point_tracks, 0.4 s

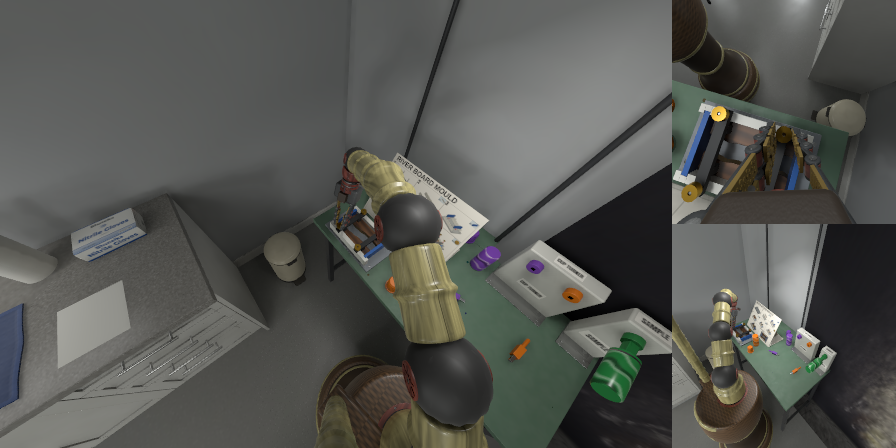R 18 -8 923, -18 74 65, -83 -47 31, 25. Base. Camera 874, 0 -55 -84
0: (345.4, 197.4, 0.845)
1: (344.0, 223.6, 0.916)
2: (334.9, 218.6, 0.930)
base: (0.000, 0.000, 0.000)

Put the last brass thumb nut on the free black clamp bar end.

0: (345.3, 198.2, 0.849)
1: (341.3, 222.9, 0.924)
2: (337.3, 220.6, 0.930)
